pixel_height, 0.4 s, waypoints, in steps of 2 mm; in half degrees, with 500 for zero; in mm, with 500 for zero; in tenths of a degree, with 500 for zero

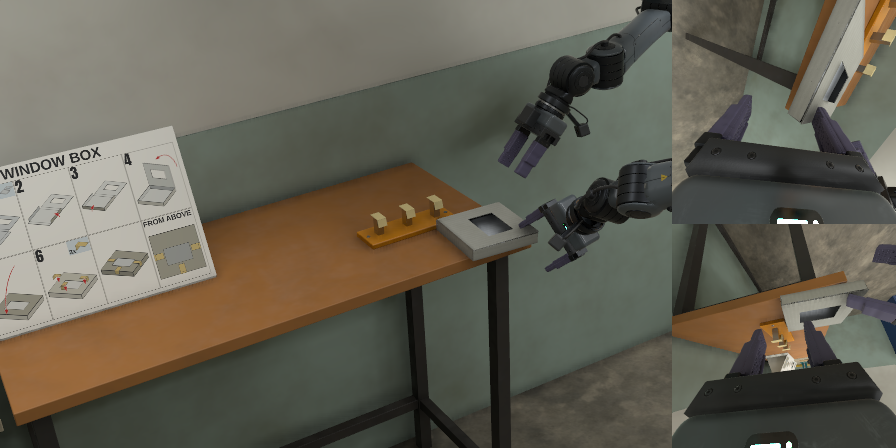R 286 811 1801, -60 77 -24, 37 0 -93, 54. L 309 908 1641, -47 67 57, -43 -74 52, 86. Base. Camera 1709, -4 45 89, 100 9 0

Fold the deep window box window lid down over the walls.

R509164451492509490515 L540244400 B500500500
